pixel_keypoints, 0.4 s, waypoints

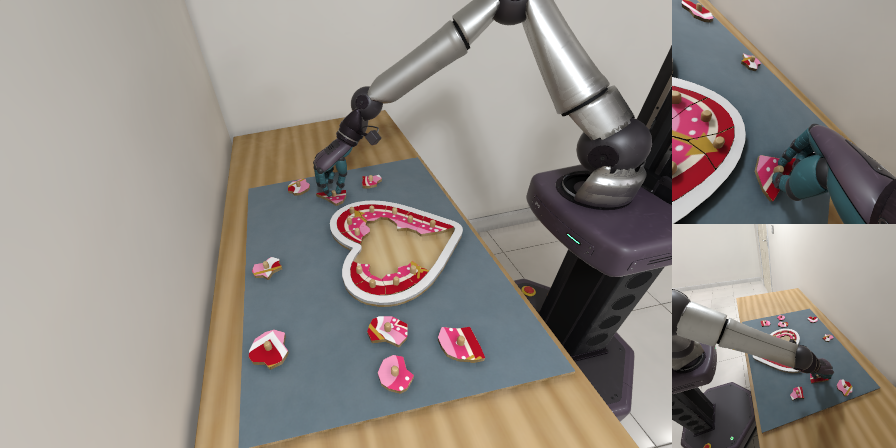R -7 -89 924, 10 76 64, -94 28 -18, 2, tips 15 34 125, 16 59 126, 7 43 74, -10 40 66, -21 39 59. Base. Camera 561, -11 -76 -64

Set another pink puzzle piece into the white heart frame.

R490374471498435473494437474t500508497i501492497m500500495r500500495l501501496 B500500500
